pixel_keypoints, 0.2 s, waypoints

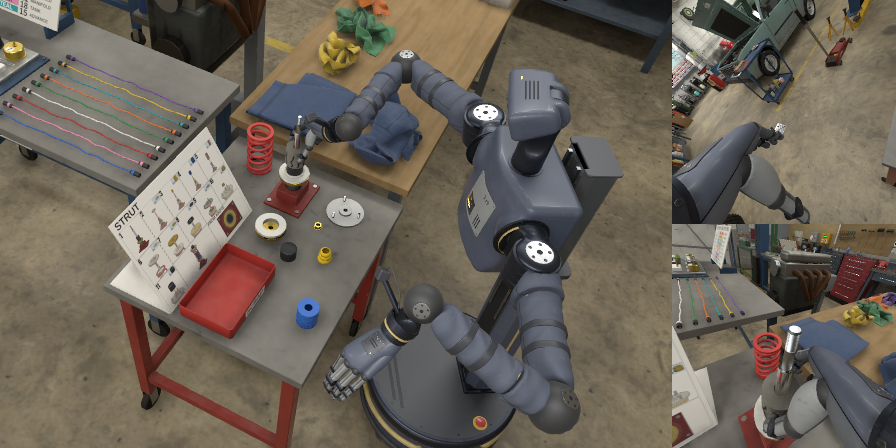R -112 -216 1907, -56 61 55, -22 -76 61, 74, tips 15 2 124, 24 91 125, 6 91 125, -10 40 66, -21 39 60. L 37 290 1303, -11 64 76, 86 -32 40, 96, tips 15 12 123, 21 -106 124, 4 -106 125, -13 -107 122, -28 -104 102. Base. Camera 1512, 11 -65 -76

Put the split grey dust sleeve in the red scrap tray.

R483343500463401503458373497t500514500i500488500m500488500r500500500l500500500 B500500500
